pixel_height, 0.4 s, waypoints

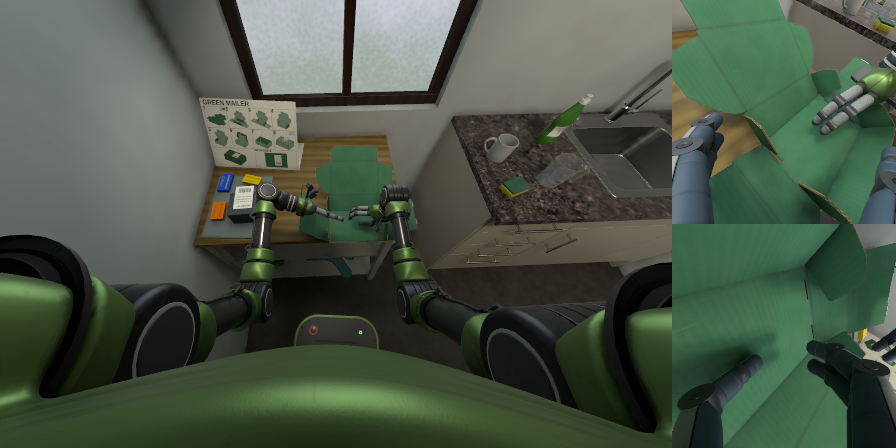R 89 825 459, -70 70 15, -68 -72 15, 48, tips 0 -32 145, 12 33 147, -12 33 147. L -38 743 486, 66 60 46, 65 -14 -74, 126, tips 0 104 126, 12 -74 147, -12 -74 146. Base. Camera 864, 0 88 47, 100 0 0

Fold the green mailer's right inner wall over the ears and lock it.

R356220031500500500530t500471499i500500499m500500499 L331205085500513500500t500500500i500500500m500500500 B500500500
